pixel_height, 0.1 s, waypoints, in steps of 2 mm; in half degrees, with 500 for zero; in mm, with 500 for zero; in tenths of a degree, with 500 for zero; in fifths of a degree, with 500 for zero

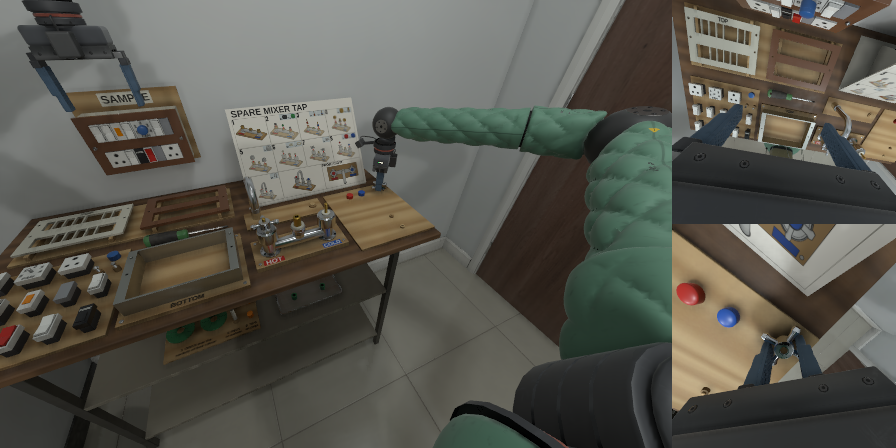R 154 427 759, 0 100 0, 28 0 96, 32. L -472 117 544, 0 100 0, 92 0 39, 110. Base. Head -23 38. Camera 1293, 0 62 78, 100 0 0

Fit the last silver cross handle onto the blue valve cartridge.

R377176452500499500489 L103101588500500500500 B500499500 E503500
